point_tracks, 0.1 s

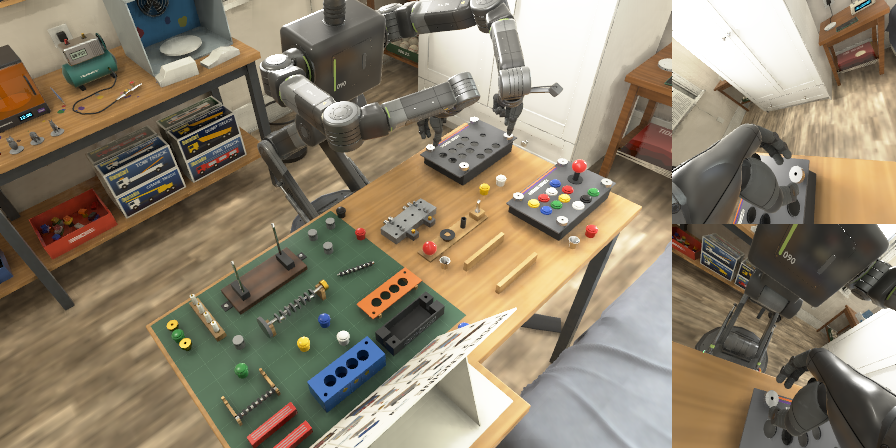R 271 -246 1402, 10 71 70, -41 -61 68, 33, tips 15 23 125, 24 70 126, 6 71 126, -10 40 66, -22 39 59. L 500 -281 1405, 10 71 70, -26 70 -67, 33, tips 14 -23 124, 24 -71 125, 6 -70 126, -10 -40 66, -21 -39 60. Base. Camera 1735, -10 -70 -70
0: (431.6, 99.9, 1.318)
1: (434.9, 141.6, 1.384)
2: (424.9, 132.5, 1.419)
3: (0.015, 0.023, 0.125)
4: (0.024, 0.070, 0.126)
5: (0.006, 0.071, 0.126)
6: (-0.010, 0.040, 0.066)
7: (-0.022, 0.039, 0.059)
10: (515.7, 87.2, 1.321)
11: (508.9, 130.1, 1.387)
12: (509.4, 119.7, 1.423)
13: (0.014, -0.023, 0.124)
14: (0.024, -0.071, 0.125)
15: (0.006, -0.070, 0.126)
16: (-0.010, -0.040, 0.066)
17: (-0.021, -0.039, 0.060)
base: (0.000, 0.000, 0.000)

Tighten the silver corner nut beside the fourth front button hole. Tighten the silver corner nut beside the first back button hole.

0: (431.6, 105.6, 1.329)
1: (434.8, 146.8, 1.395)
2: (424.9, 137.5, 1.431)
3: (0.015, 0.022, 0.125)
7: (-0.021, 0.039, 0.060)
10: (514.5, 92.5, 1.335)
11: (507.7, 134.8, 1.401)
12: (508.2, 124.4, 1.436)
13: (0.015, -0.022, 0.124)
14: (0.024, -0.070, 0.125)
